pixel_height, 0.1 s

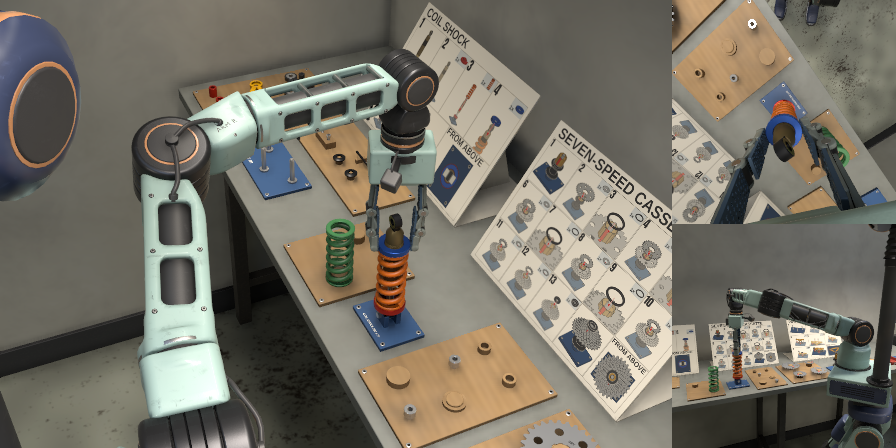R 104 864 1010, 0 100 -1, -100 0 -3, 50. Base. Camera 1053, 1 64 77, 100 -1 0

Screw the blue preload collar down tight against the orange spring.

R394235189500496500490 B500500500
